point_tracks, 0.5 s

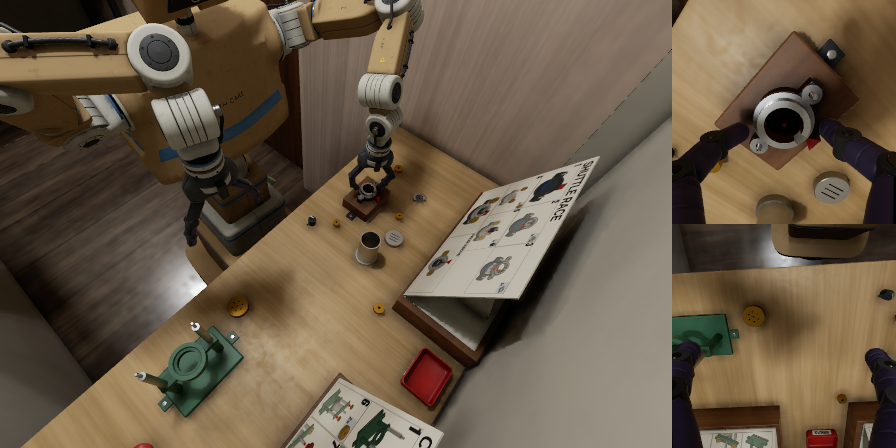R -209 -13 640, -6 53 85, 72 -57 40, 126, tips 0 -74 146, 0 74 147. L 95 -109 962, -6 53 85, 99 -4 10, 55, tips 0 36 146, 0 -35 147. Base. Camera 832, 6 -53 -85
0: (208.9, 175.2, 0.539)
1: (190.9, 238.6, 0.611)
2: (256.4, 195.7, 0.670)
3: (0.000, -0.074, 0.146)
4: (0.000, 0.074, 0.147)
10: (374.9, 155.5, 0.860)
11: (381.0, 184.4, 0.965)
12: (355.1, 185.1, 0.958)
13: (0.000, 0.036, 0.146)
14: (0.000, -0.035, 0.147)
base: (0.000, 0.000, 0.000)

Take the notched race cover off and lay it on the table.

0: (208.8, 175.0, 0.539)
1: (190.9, 238.4, 0.611)
2: (256.4, 195.5, 0.670)
10: (374.4, 157.8, 0.868)
11: (380.5, 186.3, 0.974)
12: (354.8, 187.1, 0.966)
14: (0.000, -0.035, 0.146)
